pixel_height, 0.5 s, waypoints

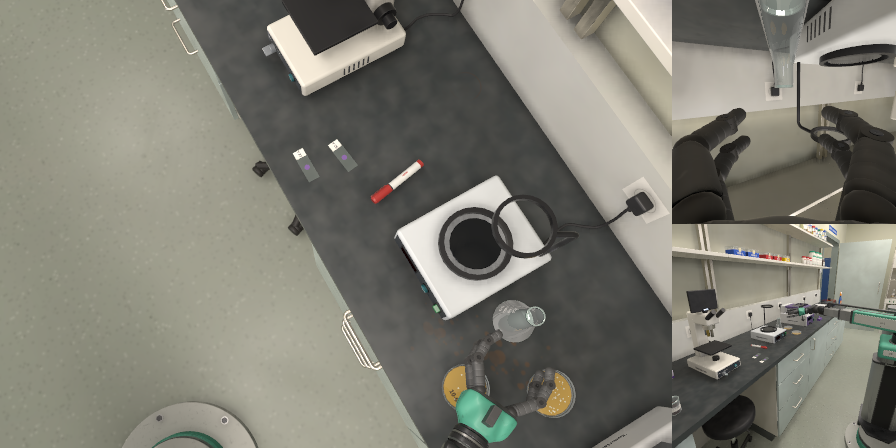R 305 995 3, 59 17 79, -81 0 59, 84, tips 18 -50 146, 18 50 146, -18 50 146, -18 -50 146. Camera 1181, 0 97 23, 100 0 0

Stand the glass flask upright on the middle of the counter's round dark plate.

R504354099502500500499t500500500i500500500m500500500r500500500
